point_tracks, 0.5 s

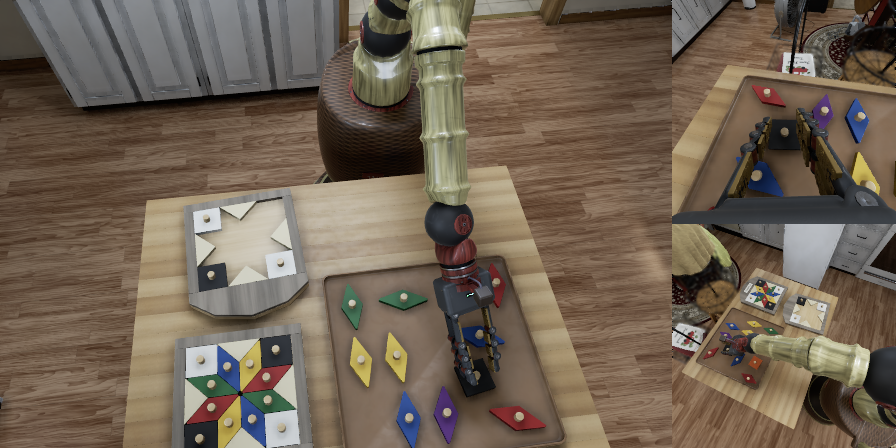R 263 257 967, 25 94 23, -94 30 -19, 40. Base. Camera 1025, -1 -54 -84
0: (466.1, 304.4, 0.940)
1: (493.5, 358.2, 0.973)
2: (464.4, 369.6, 0.962)
base: (0.000, 0.000, 0.000)

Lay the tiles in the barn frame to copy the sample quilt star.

0: (466.0, 305.3, 0.941)
1: (493.5, 358.9, 0.974)
2: (464.4, 370.4, 0.963)
